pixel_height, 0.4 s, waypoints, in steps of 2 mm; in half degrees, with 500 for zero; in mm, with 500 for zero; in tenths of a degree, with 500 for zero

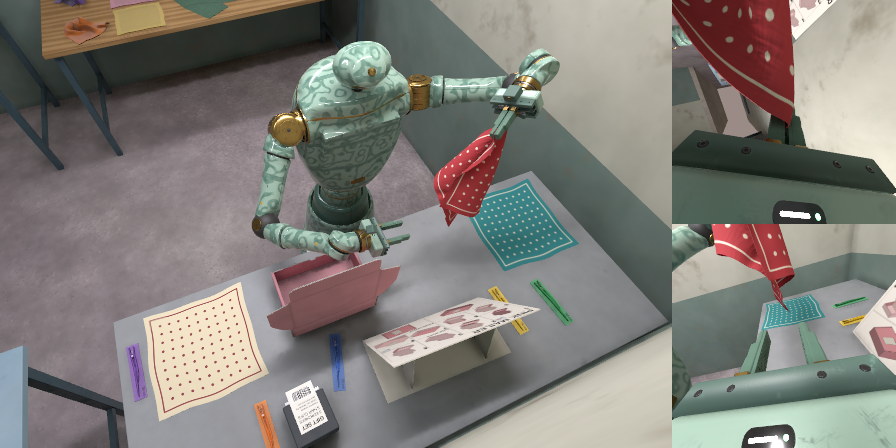R 212 1021 647, 93 14 35, 35 1 -94, 41. L 404 689 723, -56 34 -75, 61 -44 -66, 2. Base. Camera 2039, 1 84 55, 100 -1 0

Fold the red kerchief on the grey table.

R400229509501499500500 L496132675500500500499 B500500500
